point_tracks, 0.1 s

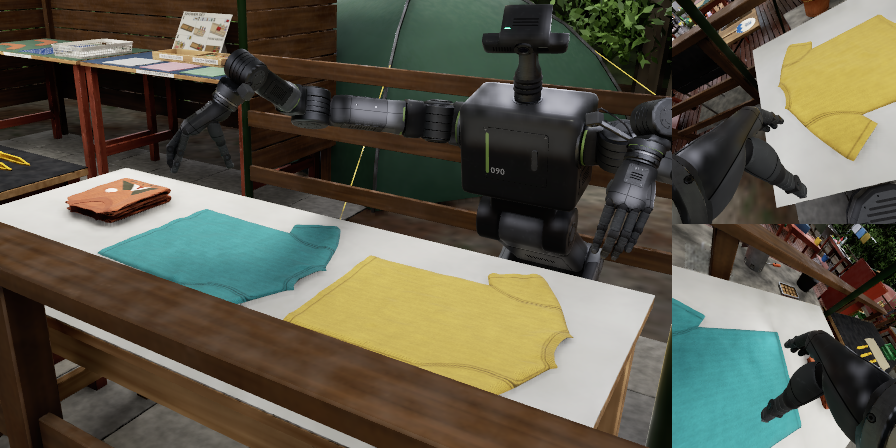R -287 -126 1458, -2 93 36, -96 9 -28, 96, tips 15 -12 123, 21 106 124, 4 106 125, -13 107 122, -28 104 102. L 487 16 1239, -14 82 56, 43 -46 78, 96, tips 15 12 123, 21 -106 124, 4 -106 125, -13 -107 122, -28 -104 102. Base. Camera 600, 1 -93 -36
0: (197.7, 108.5, 1.414)
1: (228.0, 162.3, 1.474)
2: (173.2, 166.0, 1.442)
3: (0.015, -0.012, 0.123)
4: (0.021, 0.106, 0.124)
5: (0.004, 0.106, 0.125)
6: (-0.013, 0.107, 0.122)
7: (-0.028, 0.104, 0.102)
10: (627.0, 175.4, 1.172)
11: (606.0, 217.6, 1.284)
12: (598.4, 247.5, 1.194)
13: (0.015, 0.012, 0.123)
14: (0.021, -0.106, 0.124)
15: (0.004, -0.106, 0.125)
16: (-0.013, -0.107, 0.122)
17: (-0.028, -0.104, 0.102)
base: (0.000, 0.000, 0.000)

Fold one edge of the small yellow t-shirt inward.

0: (197.4, 108.8, 1.414)
1: (227.8, 162.5, 1.474)
2: (173.0, 166.2, 1.442)
10: (595.2, 177.8, 1.198)
11: (581.0, 221.2, 1.306)
12: (569.3, 249.0, 1.216)
